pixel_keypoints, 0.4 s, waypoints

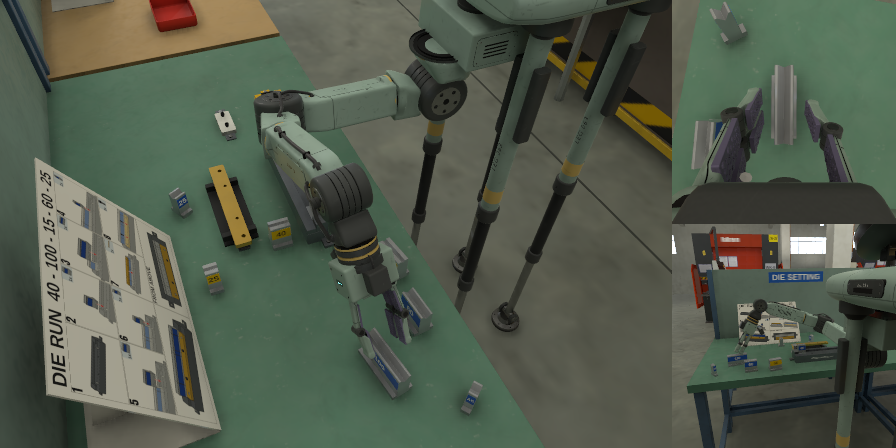R 73 176 827, 27 89 36, -85 40 -35, 46. Base. Camera 824, 0 -66 -75

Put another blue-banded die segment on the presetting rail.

R529595528564677526530705527 B500500500
